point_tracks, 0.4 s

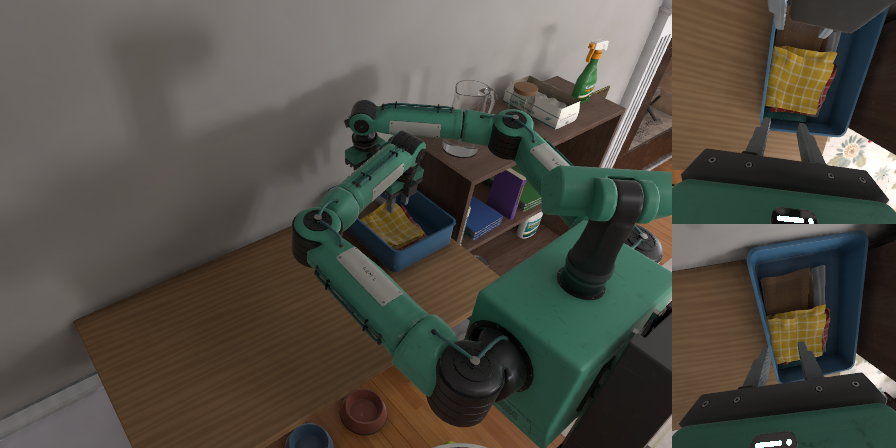R 89 -128 1571, 8 71 70, 79 -47 39, 40. L 168 -55 1497, -2 61 79, 80 -47 38, 40. Base. Camera 1158, 4 -75 -66
0: (364.2, 144.3, 1.488)
1: (357.9, 183.0, 1.559)
2: (374.1, 173.8, 1.583)
10: (401.4, 172.7, 1.402)
11: (404.8, 197.9, 1.508)
12: (388.2, 207.8, 1.485)
base: (0.000, 0.000, 0.000)

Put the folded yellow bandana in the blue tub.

0: (365.4, 140.3, 1.486)
1: (358.4, 179.6, 1.556)
2: (374.7, 170.7, 1.580)
10: (404.3, 169.5, 1.397)
11: (406.6, 195.5, 1.503)
12: (390.0, 205.0, 1.479)
